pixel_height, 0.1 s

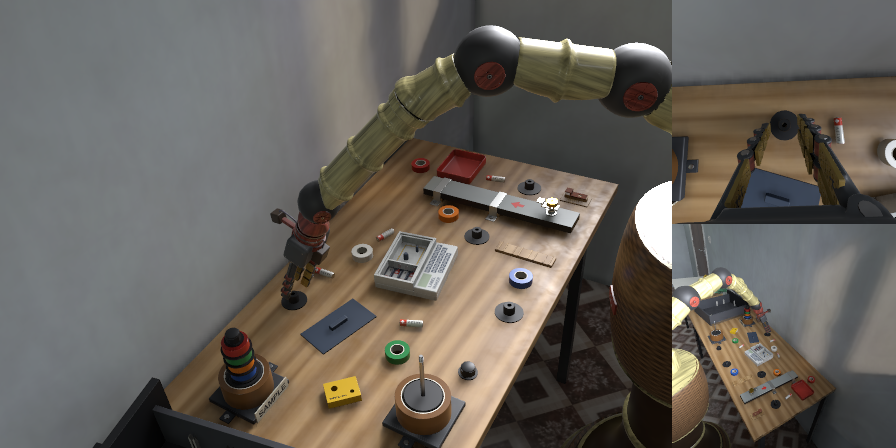R -208 1022 1120, -32 93 20, 55 0 84, 44. Base. Camera 1082, -7 61 79, 99 11 0

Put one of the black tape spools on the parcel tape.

R293283056 B500500500
